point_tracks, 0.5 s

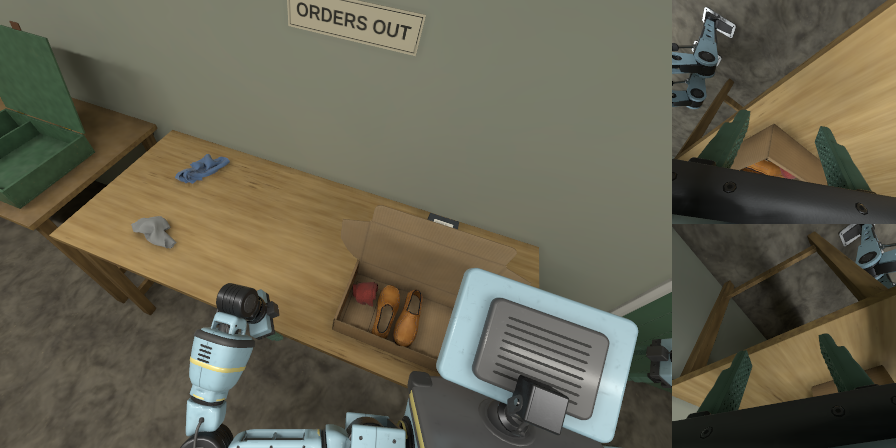R 808 389 901, -34 40 85, -57 63 -53, 70. L -169 281 910, 27 51 82, -26 -78 57, 68. Base. Camera 1071, 6 -60 -79
0: (679.0, 361.3, 0.799)
1: (627.0, 349.4, 0.924)
2: (623.7, 377.2, 0.877)
10: (254.8, 310.5, 0.813)
11: (272.5, 308.4, 0.936)
12: (277.5, 338.2, 0.885)
base: (0.000, 0.000, 0.000)

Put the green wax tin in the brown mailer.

0: (678.5, 360.9, 0.799)
1: (626.6, 349.2, 0.924)
2: (623.3, 376.9, 0.877)
10: (254.4, 310.3, 0.814)
11: (272.2, 308.3, 0.937)
12: (277.1, 338.1, 0.886)
base: (0.008, 0.046, -0.039)
